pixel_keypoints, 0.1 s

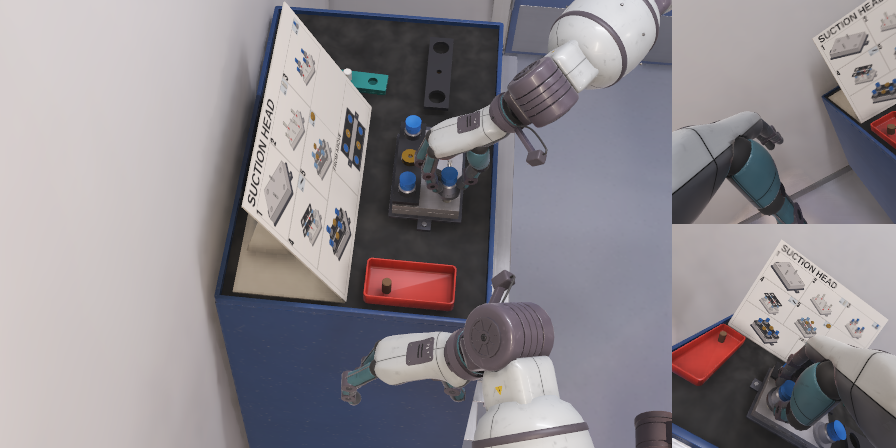R 194 -76 1764, -1 54 84, -99 -11 5, 21, tips 21 38 153, 34 79 155, 9 78 154. L 98 231 1457, 2 55 84, 100 6 -6, 119, tips 22 14 152, 30 -130 154, 6 -130 154. Base. Camera 2489, -2 -55 -84

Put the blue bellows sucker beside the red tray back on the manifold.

R621370502619435502605433502t501511498i499493498m499496498 L572687500 B500500500
